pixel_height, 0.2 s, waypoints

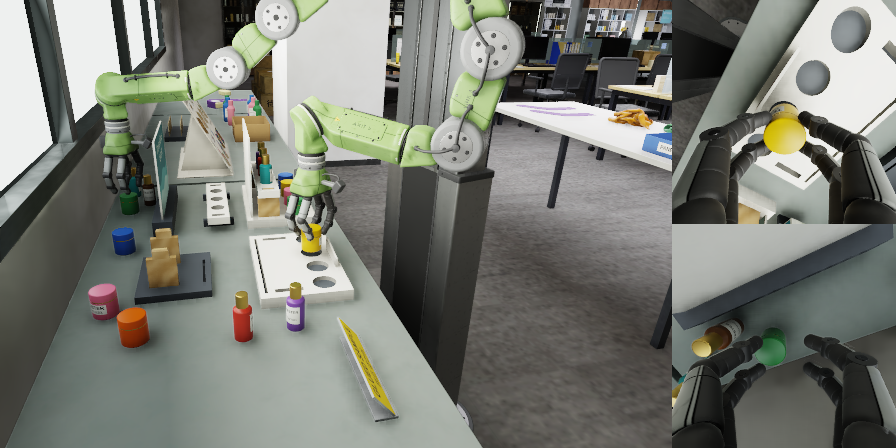R -561 447 1276, 0 100 0, -11 0 -99, 45, tips 18 -31 147, 18 30 147, -18 30 147, -18 -30 147. L -44 455 1026, 1 100 0, -66 0 -75, 28, tips 19 23 146, 18 -21 146, -18 -21 146, -18 23 146. Base. Camera 536, 1 39 92, 100 -3 0

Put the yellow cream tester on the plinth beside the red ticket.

R126184088500500500501t500500501i500500500m500500500r500500500 L311229079500500500485t500492497i500512496m500515495r500486496 B500500500
